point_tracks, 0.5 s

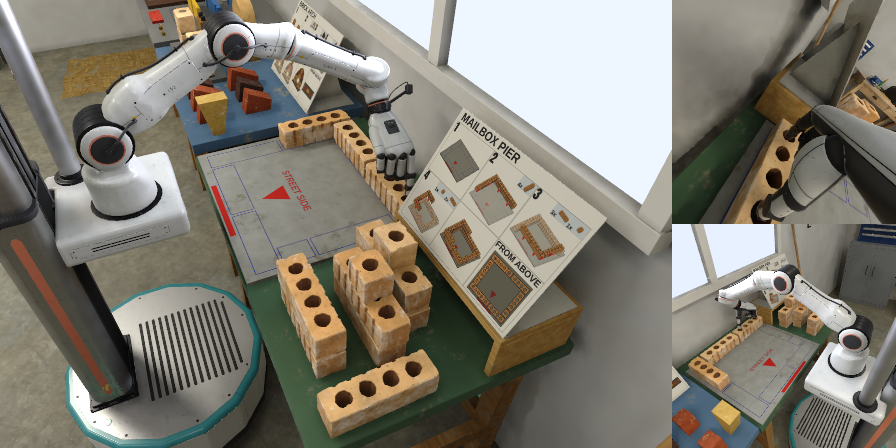R 173 -134 1428, 1 74 67, 40 61 -68, 87, tips 22 -8 177, 21 140 178, 9 62 103, -14 57 92, -30 55 83. Base. Camera 961, -1 -74 -67
0: (398.0, 141.2, 1.347)
1: (386.0, 166.7, 1.465)
2: (404.0, 187.1, 1.391)
3: (0.022, -0.008, 0.177)
4: (0.021, 0.140, 0.178)
5: (0.009, 0.062, 0.103)
6: (-0.014, 0.057, 0.092)
7: (-0.030, 0.055, 0.083)
base: (0.000, 0.000, 0.000)

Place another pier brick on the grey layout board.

0: (388.8, 130.2, 1.253)
1: (375.7, 158.7, 1.369)
2: (394.5, 180.0, 1.296)
3: (0.022, -0.007, 0.177)
5: (0.009, 0.062, 0.105)
6: (-0.014, 0.057, 0.093)
7: (-0.030, 0.055, 0.084)
